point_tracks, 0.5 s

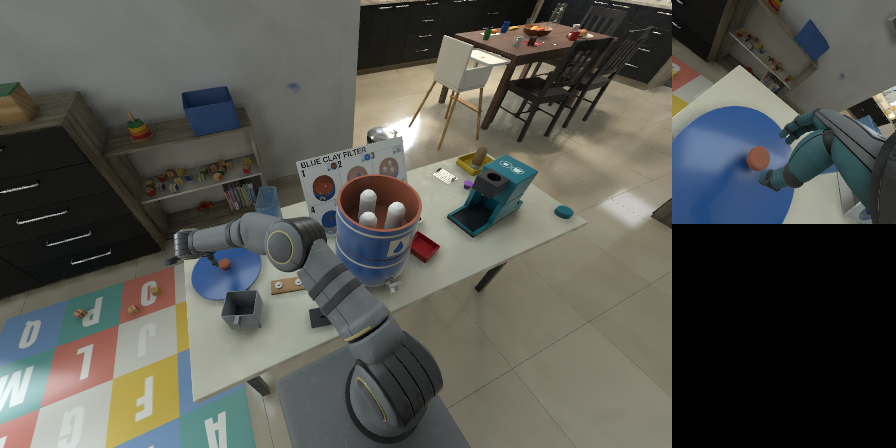R -372 98 826, 1 67 74, -17 -73 67, 52, tips 12 7 104, 18 71 105, 3 71 105. Base. Head -25 48. Camera 779, 0 -67 -74
0: (202.2, 229.2, 0.738)
1: (215.2, 263.8, 0.803)
2: (218.1, 245.4, 0.850)
3: (0.012, 0.007, 0.104)
4: (0.018, 0.071, 0.105)
5: (0.003, 0.071, 0.105)
base: (0.000, 0.000, 0.000)
head: (-0.436, 0.838)

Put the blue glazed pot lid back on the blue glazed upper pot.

0: (203.7, 230.4, 0.741)
1: (216.5, 264.4, 0.807)
2: (219.0, 246.0, 0.854)
3: (0.012, 0.006, 0.104)
